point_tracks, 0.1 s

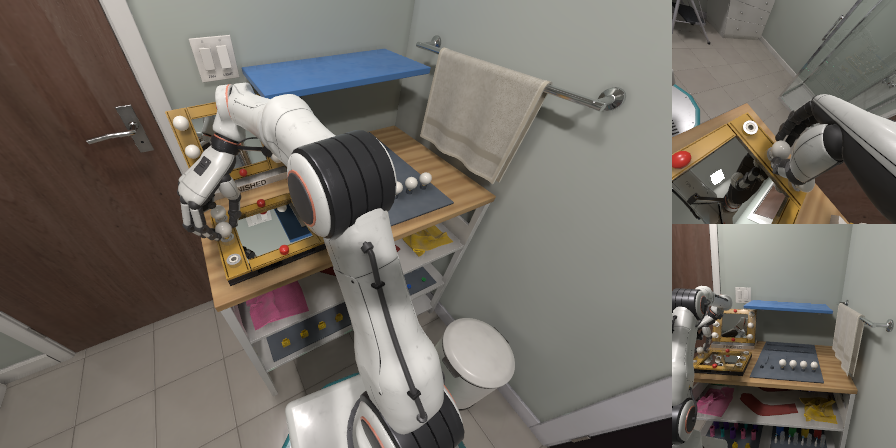R -286 7 691, 1 71 70, -69 51 -51, 30, tips 21 41 176, 33 92 177, 9 93 177, -14 57 92, -30 56 83. Base. Head -20 45. Camera 584, 0 -71 -71
0: (206.2, 187.8, 0.607)
1: (231.0, 220.7, 0.704)
2: (213.1, 231.0, 0.678)
3: (0.021, 0.041, 0.176)
4: (0.033, 0.092, 0.177)
5: (0.009, 0.093, 0.177)
6: (-0.014, 0.057, 0.092)
7: (-0.030, 0.056, 0.083)
base: (0.000, 0.000, 0.000)
head: (-0.342, 0.784)

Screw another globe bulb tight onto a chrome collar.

0: (205.7, 188.1, 0.606)
1: (228.5, 224.0, 0.696)
2: (214.7, 228.4, 0.685)
3: (0.024, 0.060, 0.170)
4: (0.032, 0.084, 0.175)
5: (0.008, 0.086, 0.174)
6: (-0.014, 0.057, 0.088)
7: (-0.029, 0.057, 0.079)
head: (-0.341, 0.784)
